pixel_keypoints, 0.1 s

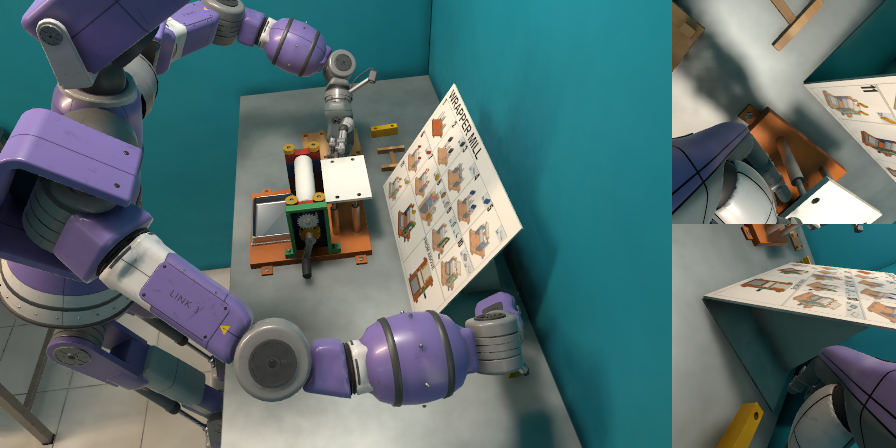R 295 194 917, 57 53 63, -12 -70 70, 68, tips 15 -10 124, 15 104 124, 6 43 74, -10 40 66. L 14 -153 1212, -9 72 -69, -8 -70 -71, 9, tips 15 -29 124, 15 -62 126, 6 -44 74, -10 -40 66. Base. Camera 878, -7 -70 -71

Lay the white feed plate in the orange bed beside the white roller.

R644624500t500500500i500500500m500500500r500500499 L508355493504396494505408491t500496500i501506500m500499500r500500500 B500500500
